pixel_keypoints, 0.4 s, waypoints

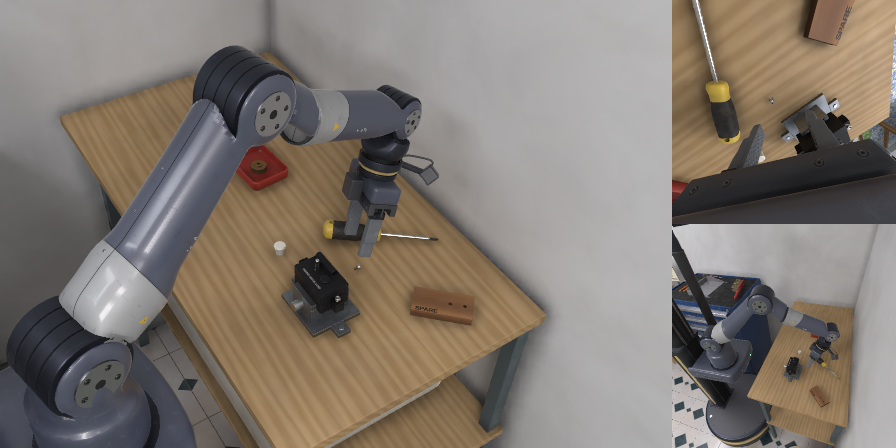R 37 24 1293, -23 86 45, 31 50 -81, 60. Base. Camera 997, 4 -71 -70

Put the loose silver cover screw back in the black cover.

R560460523516521516533562533 B500500500
